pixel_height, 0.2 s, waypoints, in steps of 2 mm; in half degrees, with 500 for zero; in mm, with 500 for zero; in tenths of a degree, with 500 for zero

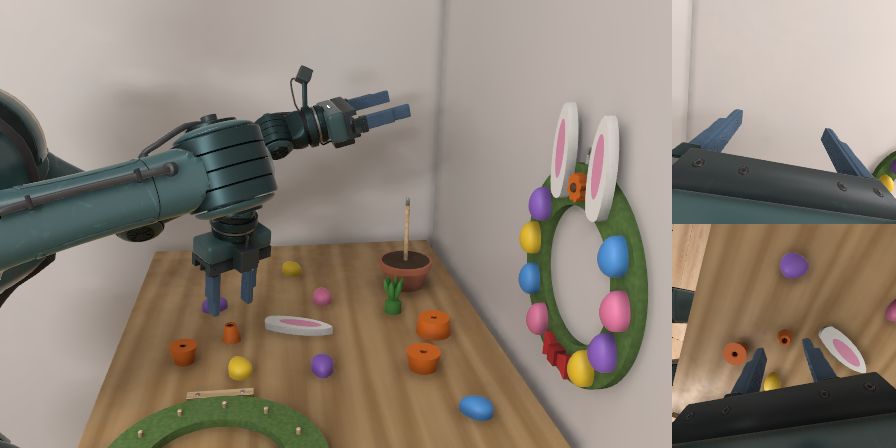R -165 445 899, -11 98 13, 73 -1 68, 51. L 94 171 1090, 95 -23 19, 21 4 -98, 110. Base. Camera 1317, 0 33 94, 100 0 0

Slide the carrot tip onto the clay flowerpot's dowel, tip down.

R227317421500499500500 L391103573500500499500 B500500500
